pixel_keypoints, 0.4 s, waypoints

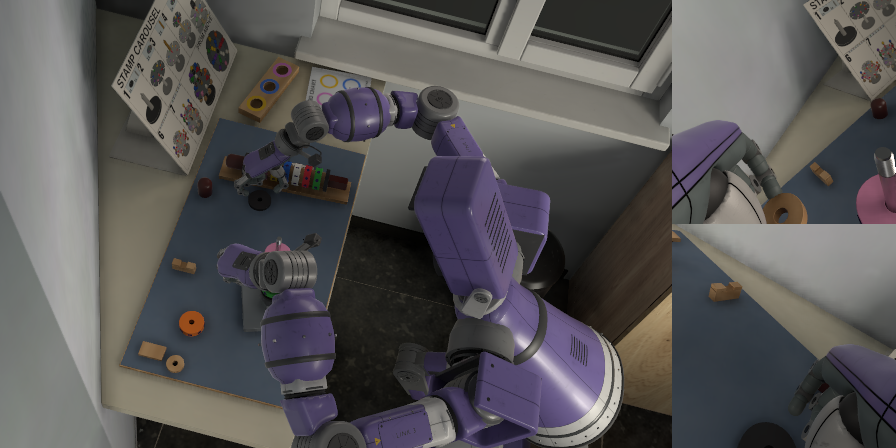R -171 -71 1799, -9 64 76, -97 11 -21, 37, tips 15 11 113, 15 83 115, 6 44 74, -10 40 66. L -168 98 1467, -5 42 91, 87 47 -16, 18, tips 17 -23 107, 17 -69 108, 6 -44 63, -11 -43 56. Base. Camera 1539, 12 -53 -84

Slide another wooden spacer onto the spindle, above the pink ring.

R426397500439450500411454500t500500500i500500501m500500500r500500500 L436484485442530487432521486t500492497i502510496m500500500r500500500 B500500500
